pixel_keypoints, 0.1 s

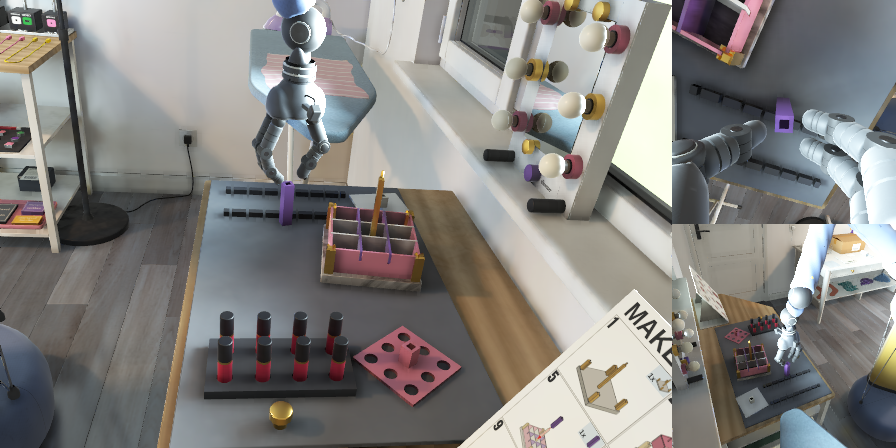R -90 -105 1069, -13 86 49, -90 10 -42, 33, tips 0 -29 176, 15 27 178, -15 27 178. Base. Camera 1337, 11 -86 -50

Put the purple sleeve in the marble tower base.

R458344509466430510438433508t500500500i500500500m500500500 B500500500
